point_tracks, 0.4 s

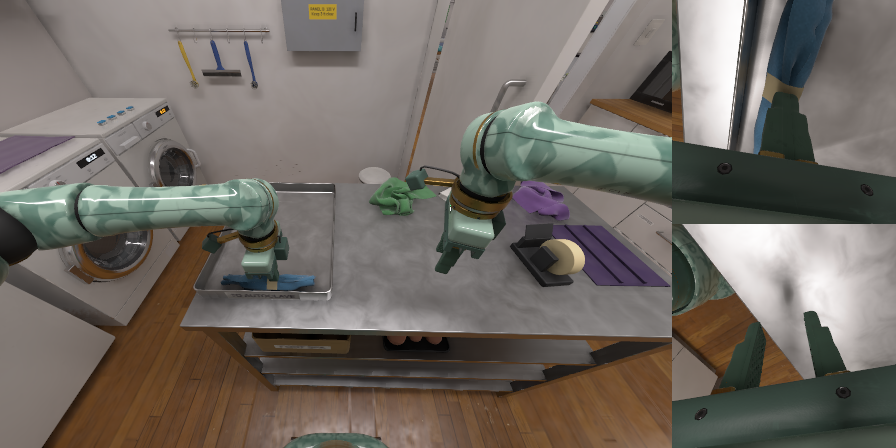R 192 59 401, 0 71 71, 35 -66 67, 36. L -141 115 504, -1 71 70, 0 -70 71, 0. Base. Head 0 45. Camera 477, 0 -71 -71
0: (471.4, 204.3, 0.316)
1: (441.9, 268.1, 0.382)
2: (442.7, 244.5, 0.419)
10: (260.4, 239.1, 0.420)
11: (273.4, 270.5, 0.511)
12: (271.6, 278.2, 0.497)
base: (0.000, 0.000, 0.000)
head: (0.000, 0.786)

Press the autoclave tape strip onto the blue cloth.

0: (471.3, 204.3, 0.316)
1: (441.8, 268.2, 0.382)
2: (442.7, 244.5, 0.420)
10: (261.1, 241.2, 0.424)
11: (273.9, 271.9, 0.515)
12: (272.2, 279.6, 0.501)
head: (-0.001, 0.786)
